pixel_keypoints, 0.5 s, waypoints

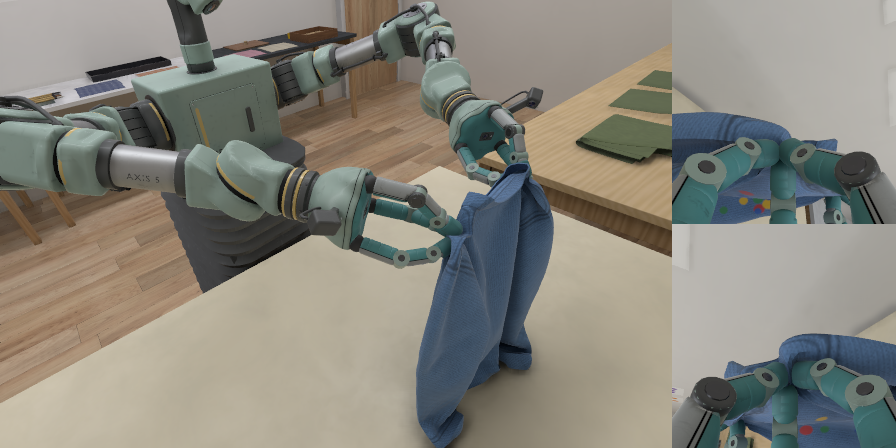R 118 8 396, 95 25 -17, -6 70 71, 3, tips 0 -4 147, 9 9 147, -10 7 145. L 240 -66 483, 22 70 -68, 6 -70 -71, 2, tips 0 5 147, 6 -8 147, -9 -6 145. Base. Camera 601, -8 -80 -59

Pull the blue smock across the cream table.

R486493635580520613574554639t500524484i473480478m524485481 L607386588652437595643470618t500477485i474520477m524515482 B500500500
